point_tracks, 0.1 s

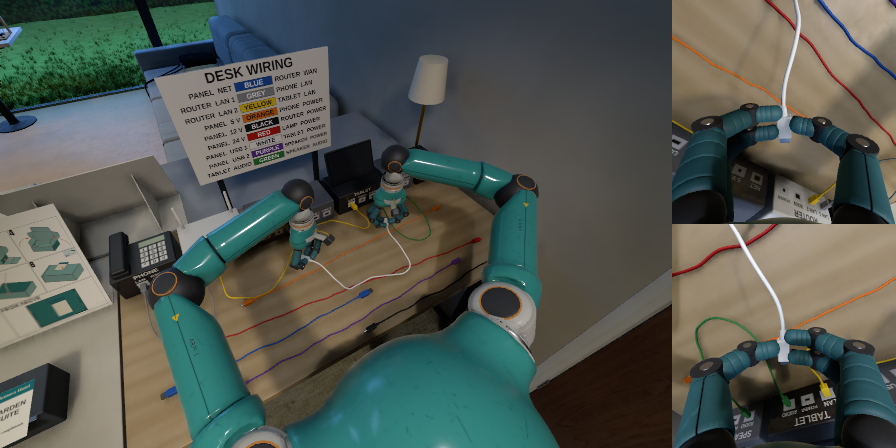R 154 0 919, 2 69 72, -99 9 -6, 6, tips 0 -13 130, 12 9 131, -12 11 130. L -78 98 823, 2 69 73, -46 65 -60, 8, tips 0 14 130, 12 -10 131, -12 -12 131. Base. Camera 754, -1 -69 -72
0: (389.3, 193.1, 0.833)
1: (389.1, 222.6, 0.920)
2: (380.8, 223.3, 0.918)
3: (0.000, -0.013, 0.130)
4: (0.012, 0.009, 0.131)
5: (-0.012, 0.011, 0.130)
10: (302.2, 229.4, 0.736)
11: (304.1, 262.4, 0.815)
12: (309.3, 255.0, 0.832)
13: (0.000, 0.014, 0.130)
14: (0.012, -0.010, 0.131)
15: (-0.012, -0.012, 0.131)
base: (0.000, 0.000, 0.000)

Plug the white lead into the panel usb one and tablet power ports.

0: (389.4, 193.1, 0.834)
1: (388.2, 222.6, 0.921)
2: (381.8, 223.2, 0.919)
3: (0.000, -0.002, 0.122)
4: (0.012, -0.002, 0.124)
5: (-0.012, 0.001, 0.124)
10: (302.3, 229.2, 0.737)
11: (305.0, 261.2, 0.818)
12: (308.7, 255.9, 0.830)
13: (0.000, 0.000, 0.120)
14: (0.012, 0.002, 0.124)
15: (-0.012, 0.001, 0.123)
base: (0.021, -0.029, 0.000)
